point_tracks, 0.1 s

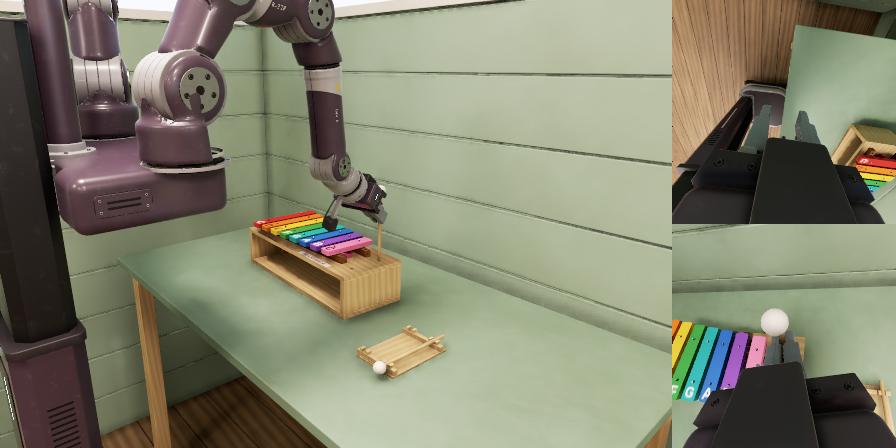R 96 -19 1146, 48 42 77, 78 18 -59, 7. L -569 -113 1314, 0 96 30, 81 -17 57, 37. Base. Camera 1298, 0 -95 -30
0: (353.6, 189.6, 1.054)
1: (372.8, 213.7, 1.154)
2: (382.7, 215.7, 1.138)
10: (108.9, 132.7, 1.279)
11: (126.5, 178.0, 1.331)
12: (103.2, 180.8, 1.298)
base: (0.000, 0.000, 0.000)

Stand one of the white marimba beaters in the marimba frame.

0: (353.5, 191.3, 1.055)
1: (374.0, 215.6, 1.153)
2: (381.4, 217.1, 1.141)
10: (108.9, 132.7, 1.279)
11: (126.4, 178.0, 1.331)
12: (103.1, 180.8, 1.298)
